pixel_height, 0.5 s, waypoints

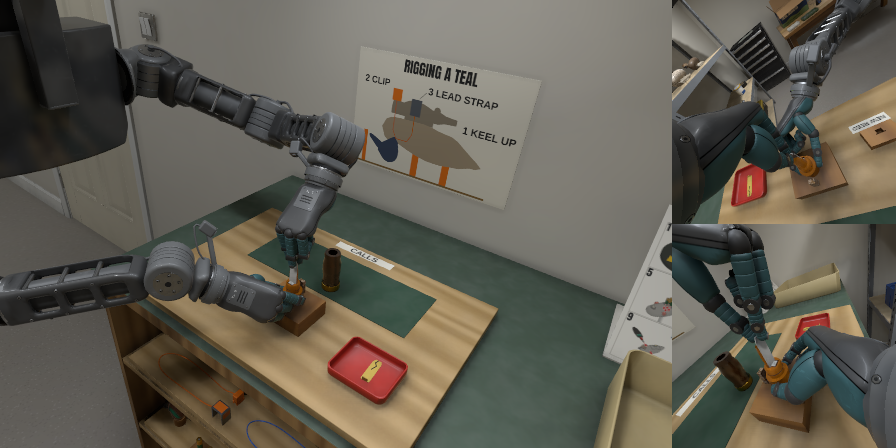R -50 547 646, 48 58 66, 81 0 -59, 14, tips 17 28 124, 19 68 125, 6 45 62, -10 43 56. L -42 464 644, 0 100 1, 47 -1 88, 0, tips 14 -36 125, 17 -50 125, 6 -45 63, -10 -43 56. Camera 614, 3 51 86, 100 -7 0

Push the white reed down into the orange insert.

R289297063500500501486t502533486i501470488m500500500r500500500 L294259150500500500515t501511499i498483500m500500507r500502509
